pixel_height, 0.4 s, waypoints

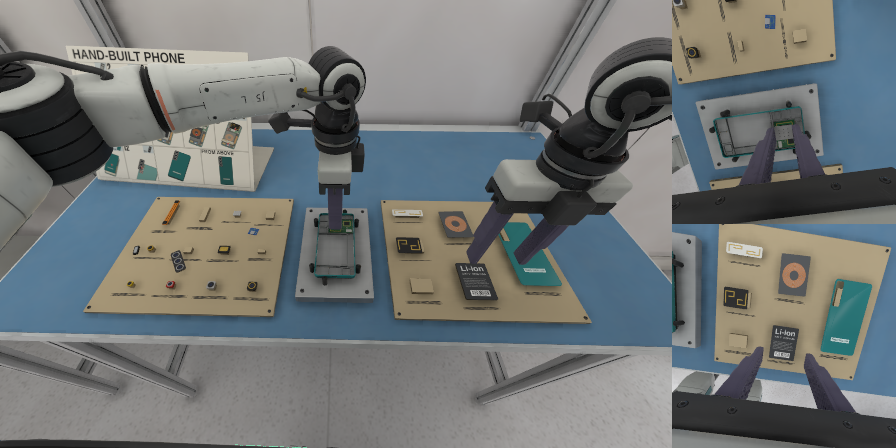R 259 359 243, -1 100 0, 100 1 -2, 66. L -1 401 362, 0 100 -1, 2 1 100, 27. Base. Head 2 50. Camera 459, 0 76 65, 100 0 0

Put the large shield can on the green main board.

R497253099501500500500 L336216054501500500496 B500500500
